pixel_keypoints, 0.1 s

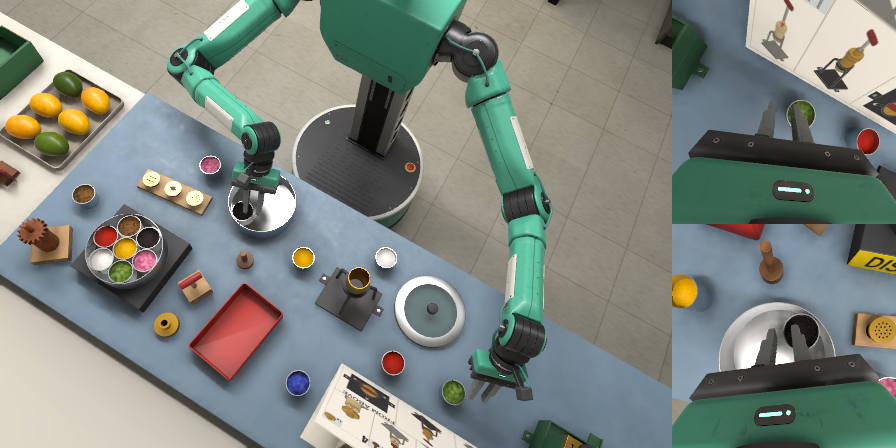R -219 -40 1221, -21 77 60, -98 -21 -7, 22. L 326 389 1066, -25 78 57, -96 -26 -6, 22. Base. Camera 1194, 9 -38 -92

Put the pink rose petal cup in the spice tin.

R416402482417463483404459484 L664705500 B500500500
